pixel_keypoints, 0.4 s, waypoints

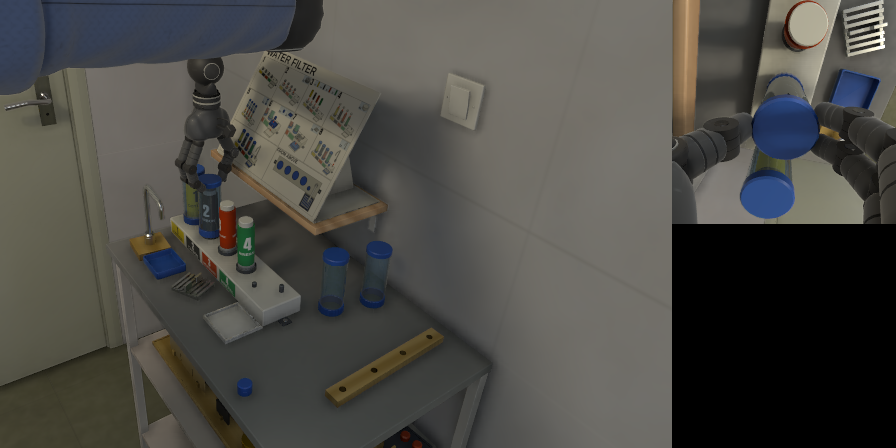R -299 -108 1341, -8 86 51, -67 33 -66, 48, tips 0 -36 176, 15 34 177, -15 35 178. Base. Camera 814, 8 -86 -51

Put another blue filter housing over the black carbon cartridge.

R372359501384431485362429517t500520494i500484496m500483496 B500500500
